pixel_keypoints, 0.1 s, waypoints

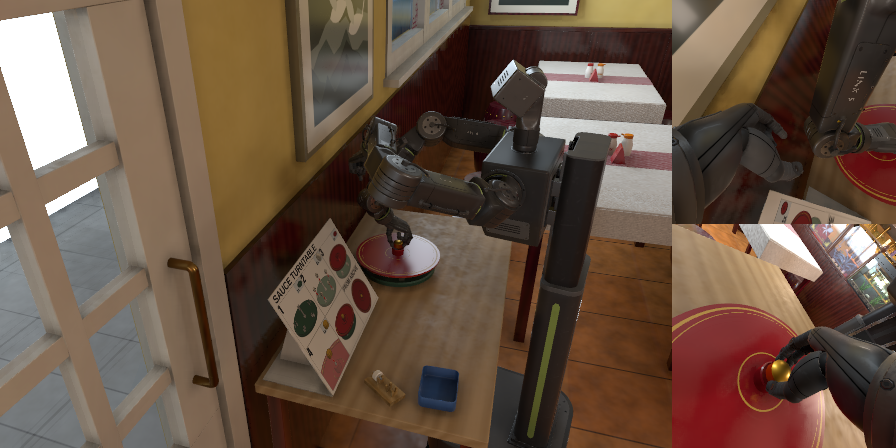R 208 65 1768, 3 88 47, 98 -11 15, 25, tips 15 20 104, 20 58 105, 4 56 105, -8 34 50, -18 33 45. L 88 -130 1574, 4 88 48, 51 39 -76, 24, tips 13 -14 104, 13 -65 105, 5 -36 63, -8 -34 55, -17 -33 50. Base. Camera 994, -3 -88 -47

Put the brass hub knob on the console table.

R562478500559529495562522505t498516496i499491498m500494498r500500498l500501499 L528376501533437499523429503t500500500i500500500m500500501r500500500l500500500 B500500500
